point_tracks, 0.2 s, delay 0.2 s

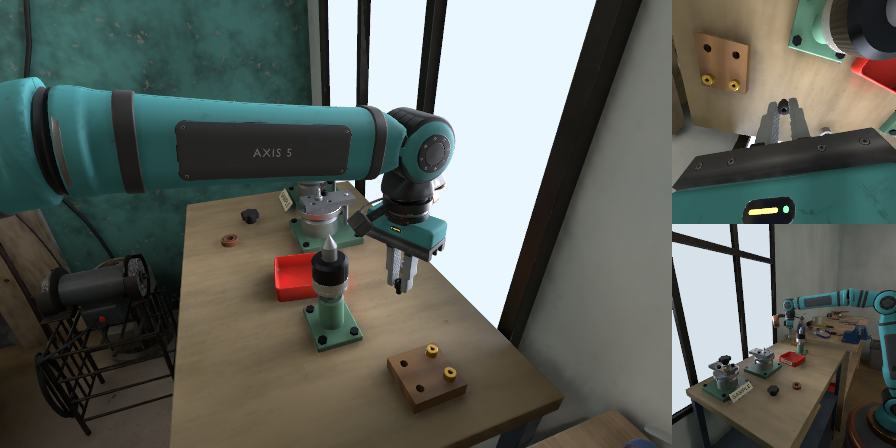R 104 91 555, 2 87 49, -73 -32 61, 15. Camera 437, -1 -87 -49
0: (405.0, 213.8, 0.497)
1: (408.2, 283.9, 0.545)
2: (390.0, 274.7, 0.566)

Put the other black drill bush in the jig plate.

0: (372.6, 168.3, 0.588)
1: (375.0, 230.0, 0.642)
2: (365.8, 226.9, 0.653)
